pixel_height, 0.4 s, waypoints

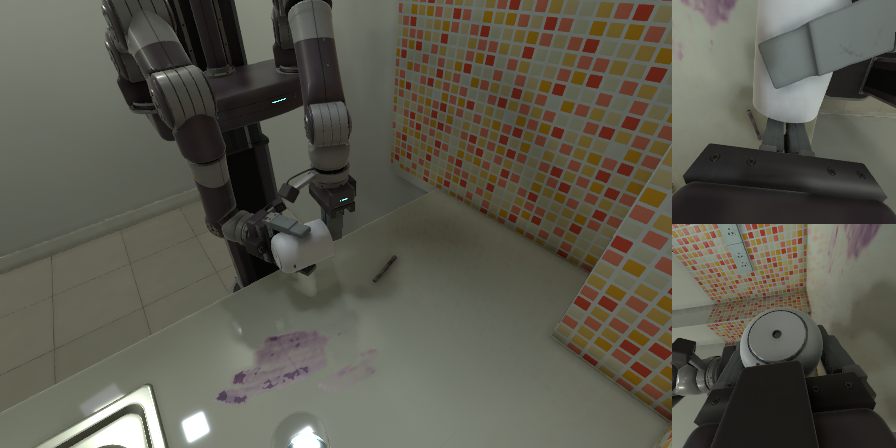R -85 442 461, 85 -4 -53, 2 100 -5, 84. L -32 438 508, -3 100 -1, -47 0 88, 9. Camera 552, -4 63 77, 100 6 0

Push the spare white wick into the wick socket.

R304250110500500500489 L331231114500500500521
